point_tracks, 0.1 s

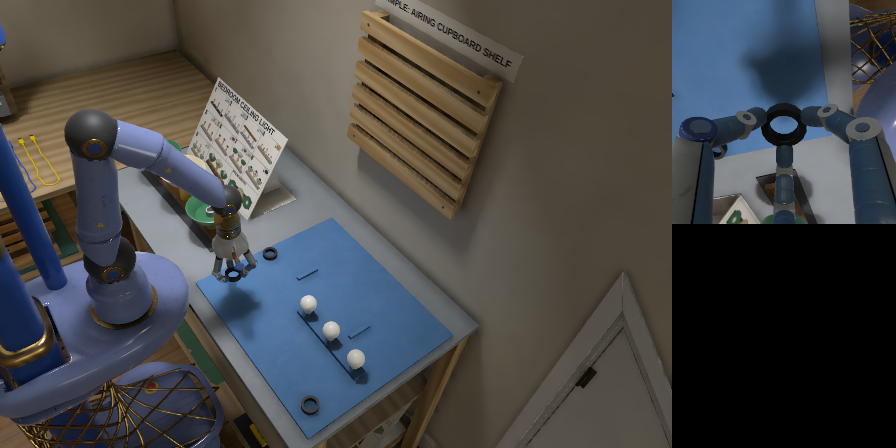R -272 126 1387, -7 72 69, -99 -14 5, 37, tips 0 -27 146, 23 13 146, -22 13 146. Base. Camera 1200, 8 -71 -70
0: (228.8, 239.0, 1.304)
1: (242.7, 272.1, 1.386)
2: (221.5, 269.0, 1.388)
3: (0.000, -0.027, 0.146)
4: (0.023, 0.013, 0.146)
5: (-0.022, 0.013, 0.146)
base: (0.000, 0.000, 0.000)

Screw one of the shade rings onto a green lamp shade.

0: (218.6, 218.0, 1.329)
1: (229.6, 250.0, 1.415)
2: (213.7, 250.1, 1.410)
3: (0.000, -0.012, 0.140)
4: (0.003, 0.003, 0.137)
5: (-0.003, 0.002, 0.137)
